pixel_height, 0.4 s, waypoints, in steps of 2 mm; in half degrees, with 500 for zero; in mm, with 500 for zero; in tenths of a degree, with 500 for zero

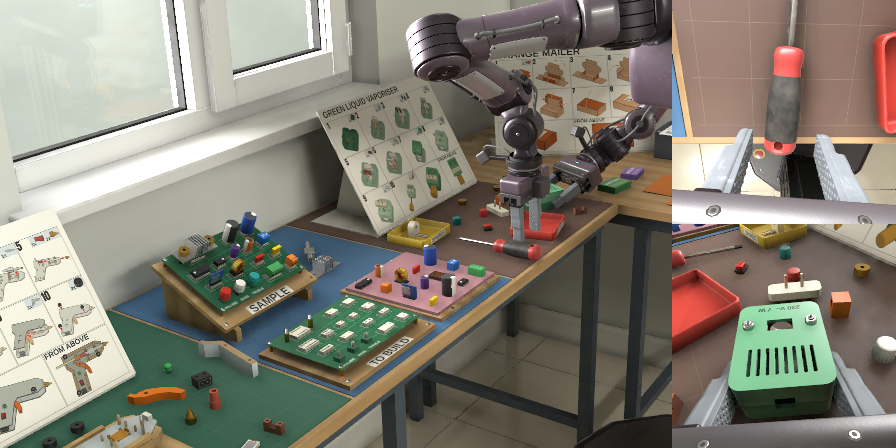R 440 720 1982, -81 45 -38, -42 0 91, 66. L 336 675 1682, 5 100 2, 67 -4 74, 50. Base. Camera 1478, -2 36 93, 100 6 0

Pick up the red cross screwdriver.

R546197379500500500490 L526232399499499506500 B500500500
